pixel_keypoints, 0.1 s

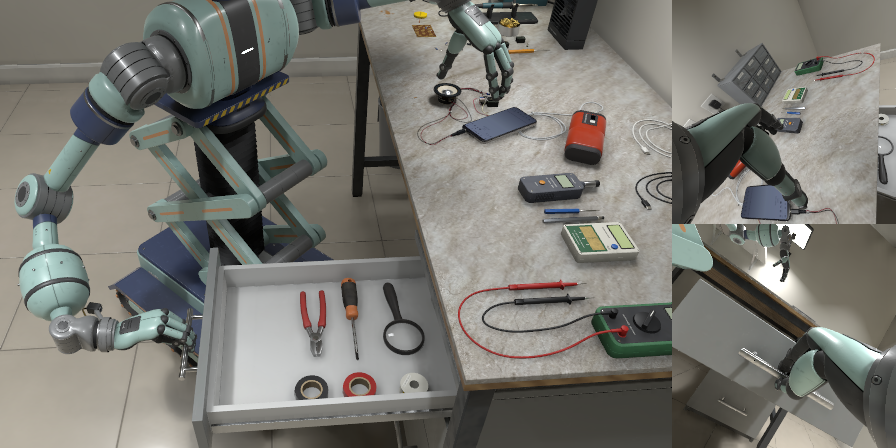R -292 229 1178, 71 48 53, 70 -57 -42, 0, tips 15 38 123, 22 52 125, 4 51 125, -12 55 121. L 244 -258 1091, -2 75 66, -77 -43 48, 96, tips 15 12 123, 21 -106 124, 4 -106 125, -13 -107 122. Camera 975, 2 -75 -66

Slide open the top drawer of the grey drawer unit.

R299634498349673498355666498t500499500i500501500m500501500r500501500 L643194500604274500659305500
